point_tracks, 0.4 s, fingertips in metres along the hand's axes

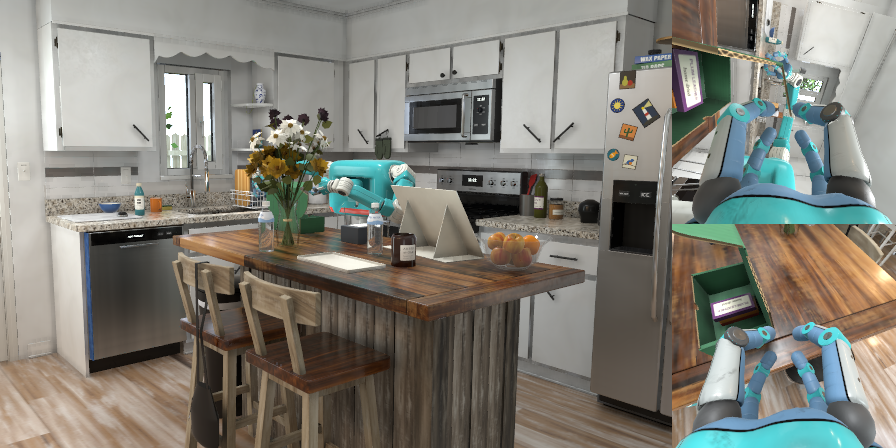R -391 -163 3183, 26 65 -72, -80 56 22, 30, tips 0 -22 123, 22 0 123, 0 22 123, -22 0 123. L -119 -189 2955, -75 -7 66, -54 -50 -68, 31, tips 0 22 123, 22 0 123, 0 -22 123, -28 0 123. Base. Camera 1340, 0 -99 -12
0: (257.5, 178.9, 3.269)
1: (264.9, 189.7, 3.178)
2: (257.7, 195.0, 3.189)
3 thumb: (0.000, -0.022, 0.123)
4 index: (0.022, 0.000, 0.123)
5 middle: (0.000, 0.022, 0.123)
6 ring: (-0.022, 0.000, 0.123)
10: (328.9, 185.3, 2.876)
11: (307.8, 181.8, 2.938)
12: (313.7, 187.3, 2.972)
13 thumb: (0.000, 0.022, 0.123)
14 index: (0.022, 0.000, 0.123)
15 middle: (0.000, -0.022, 0.123)
16 ring: (-0.028, 0.000, 0.123)
base: (0.000, 0.000, 0.000)

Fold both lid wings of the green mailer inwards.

0: (257.5, 178.9, 3.269)
1: (265.0, 189.7, 3.178)
2: (257.7, 195.0, 3.189)
3 thumb: (0.000, -0.022, 0.124)
5 middle: (0.000, 0.022, 0.124)
10: (333.3, 182.6, 2.824)
11: (312.5, 181.8, 2.894)
12: (318.7, 188.5, 2.921)
16 ring: (-0.022, 0.000, 0.123)
